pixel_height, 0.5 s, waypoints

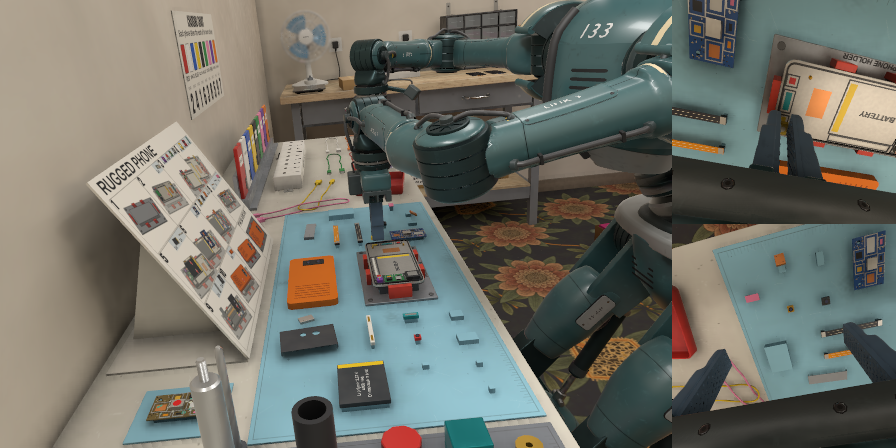R 59 275 1106, 0 100 0, 3 0 -100, 110. L 41 357 893, 0 100 0, 3 0 -100, 8. Base. Camera 408, -3 35 94, 100 9 0

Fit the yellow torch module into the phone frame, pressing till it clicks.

L377235042500499500499 B500500500
